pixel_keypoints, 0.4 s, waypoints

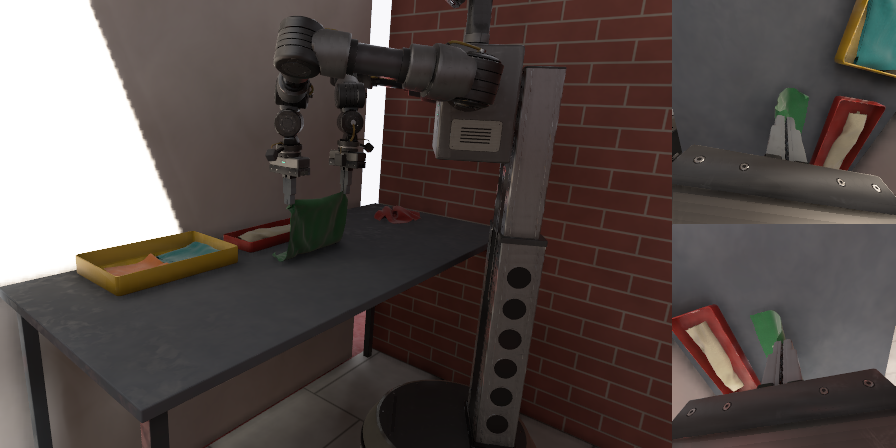R 29 -107 1471, -6 97 22, 76 19 -62, 2. L -128 -67 1290, -2 96 28, -76 -20 61, 2. Base. Camera 448, 4 -97 -25

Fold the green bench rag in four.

R518408493514465491517466495 L461419491459482489463484493 B500500500
